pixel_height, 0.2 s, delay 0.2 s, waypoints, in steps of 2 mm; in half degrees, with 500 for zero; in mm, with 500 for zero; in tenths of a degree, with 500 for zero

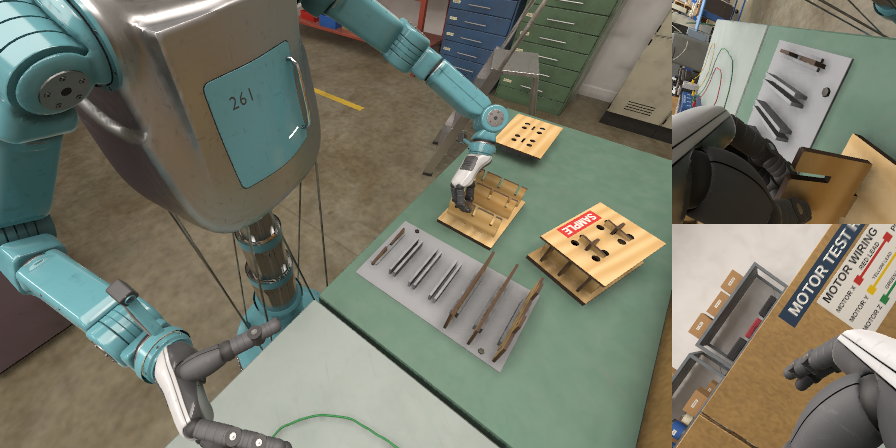R -74 360 105, 98 -16 14, 15 4 -99, 96, tips 15 -12 123, 21 106 124, 4 106 125. L 336 632 624, 25 92 -29, 75 0 66, 1, tips 17 -38 124, 22 -54 125, 4 -53 125. Base. Camera 1587, -2 74 67, 100 2 0

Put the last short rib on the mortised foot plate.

R271381614 L465207474500500500499t500484494i499509497m500506497 B500501500
